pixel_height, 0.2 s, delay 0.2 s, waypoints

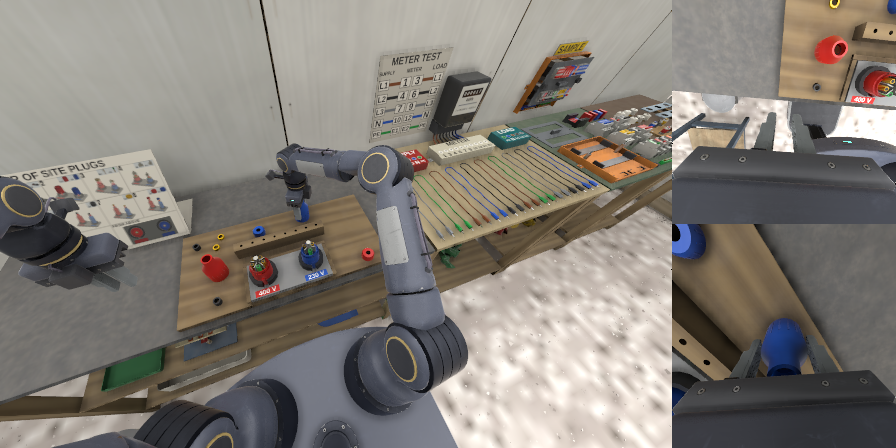R -129 618 555, 0 100 0, 16 0 99, 58. L -432 428 188, 0 100 1, 94 0 35, 21. Base. Camera 678, 0 78 62, 100 0 0

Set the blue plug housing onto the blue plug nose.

R300209060500500499486 L121281249 B500500500
